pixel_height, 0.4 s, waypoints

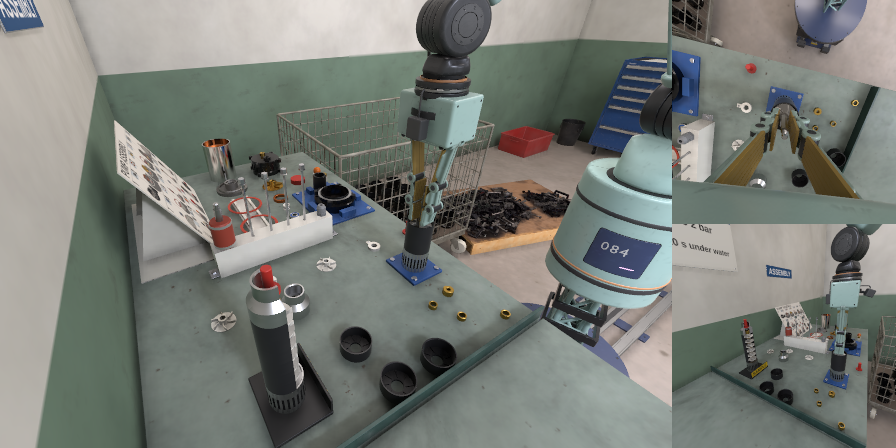R 181 352 580, 1 100 0, 59 0 -81, 19. Base. Camera 508, 0 55 83, 100 1 0

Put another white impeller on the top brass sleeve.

R422209161500500501512 B500500500
